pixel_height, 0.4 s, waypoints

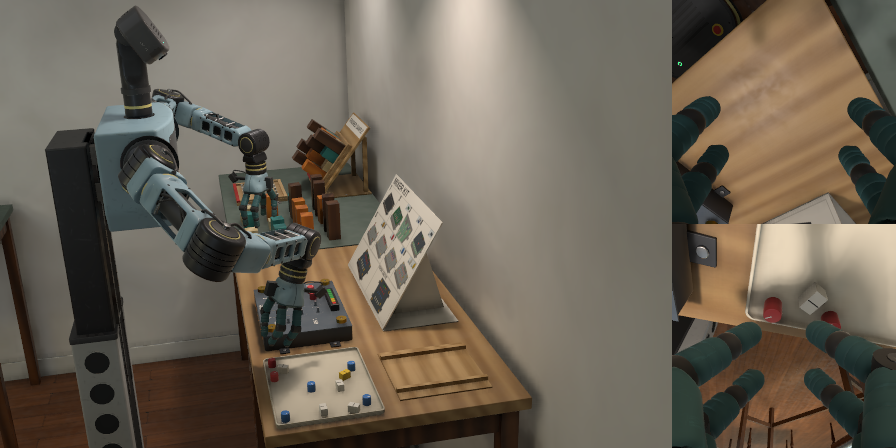R -168 818 1558, -30 94 -14, 43 0 -90, 27, tips 18 -22 131, 19 22 132, -19 22 131, -19 -22 131. L -252 746 2149, 0 100 0, 44 0 90, 80, tips 19 48 131, 19 -48 131, -19 -47 131, -19 47 131. Base. Camera 902, -2 34 94, 100 4 0

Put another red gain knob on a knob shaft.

R267360053500511501498t500501500i500499500m500499500r500501500 L259216156500500500501t500500500i500500500m500500500r500500500 B500500500
